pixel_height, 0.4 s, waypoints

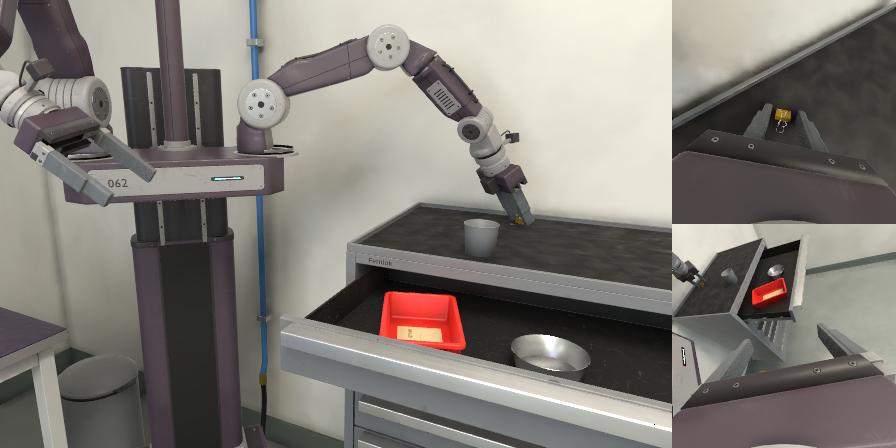R -316 129 745, 79 61 -6, -16 12 -98, 110. L 443 278 1162, 52 84 17, 31 0 -95, 42. Camera 403, 0 25 97, 100 0 0

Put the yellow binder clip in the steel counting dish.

R124182274500500500500 L520215128500500498498
